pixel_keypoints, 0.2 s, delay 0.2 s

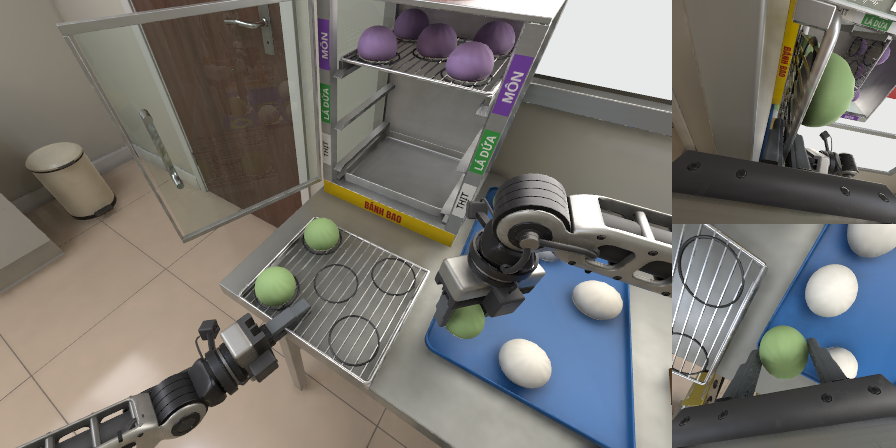R 190 131 451, 0 68 73, 98 -16 15, 60. L -56 141 500, 75 -49 44, 0 -67 -74, 5. Base. Head 3 47. Camera 490, 0 -68 -73

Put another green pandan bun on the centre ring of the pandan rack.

R589501491547587499595580486 L401700500465622502466629495 B500500500 E499500
